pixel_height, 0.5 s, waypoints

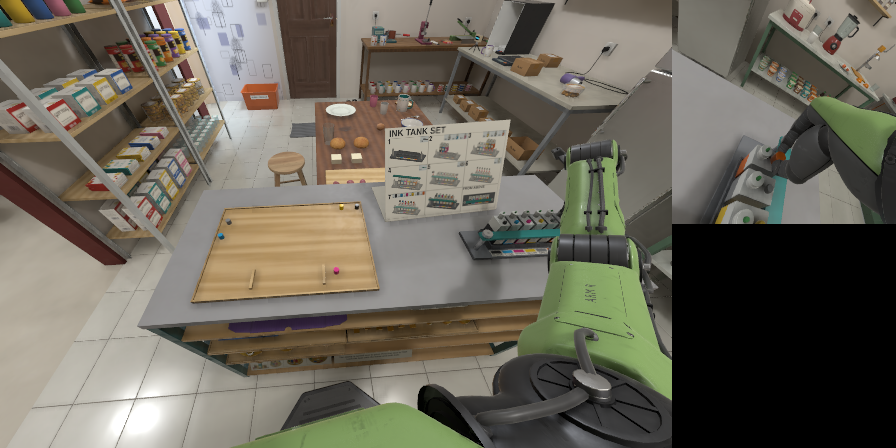R 667 461 441, 4 100 0, 100 -4 -6, 3, tips 16 34 124, 17 59 125, 7 45 63, -10 43 56. Base. Camera 584, 0 75 66, 100 0 0

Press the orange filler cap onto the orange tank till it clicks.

R566217112500500498497t503524490i504476489m500500500r500500500
